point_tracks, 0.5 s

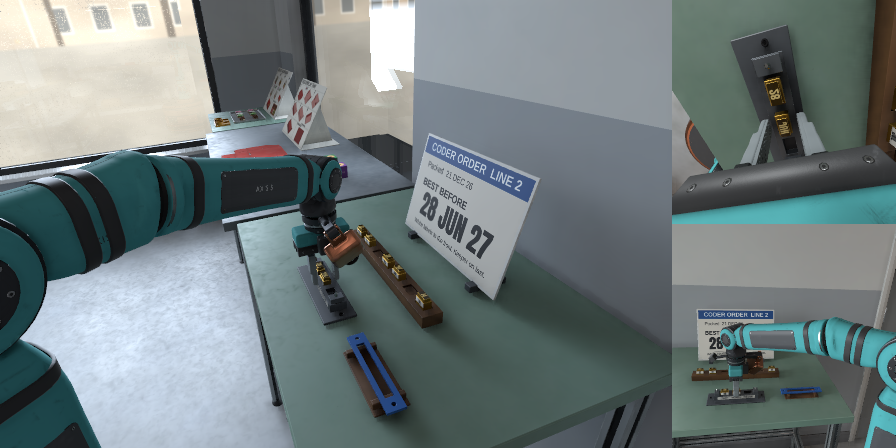R -23 111 859, 7 89 45, 95 -20 25, 36. Camera 524, -7 -89 -45
0: (319.2, 225.1, 0.805)
1: (311.5, 277.6, 0.852)
2: (336.5, 271.5, 0.866)

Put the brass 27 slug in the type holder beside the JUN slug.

0: (318.9, 209.3, 0.795)
1: (311.2, 263.3, 0.842)
2: (336.4, 257.3, 0.856)
